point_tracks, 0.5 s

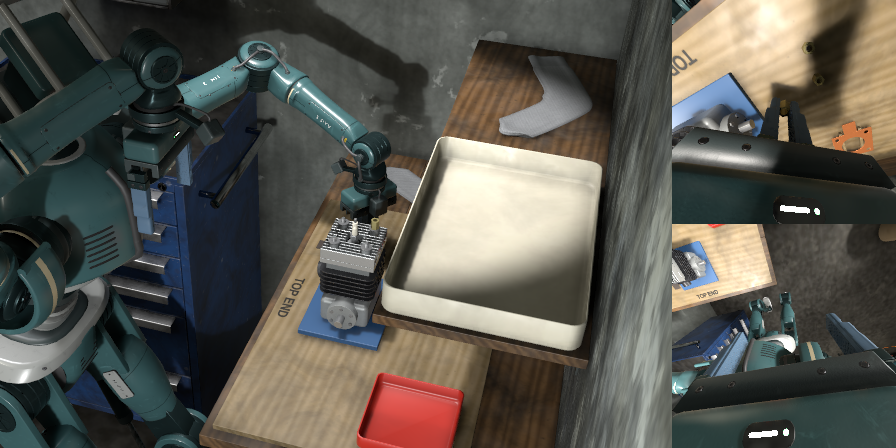R -230 -34 1229, -3 80 60, -29 57 -77, 110. L 65 23 1915, -3 81 59, 83 -31 47, 13. Base. Camera 1240, 3 -80 -60
0: (157.2, 121.2, 1.157)
1: (184.9, 173.1, 1.279)
2: (143.4, 225.5, 1.179)
10: (368.3, 186.6, 1.844)
11: (372.0, 231.4, 1.923)
12: (359.3, 236.4, 1.907)
base: (0.000, 0.000, 0.000)

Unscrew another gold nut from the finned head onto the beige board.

0: (157.6, 121.2, 1.157)
1: (185.2, 173.1, 1.279)
2: (143.7, 225.5, 1.179)
10: (370.5, 205.9, 1.887)
11: (372.1, 249.9, 1.962)
12: (364.5, 253.0, 1.953)
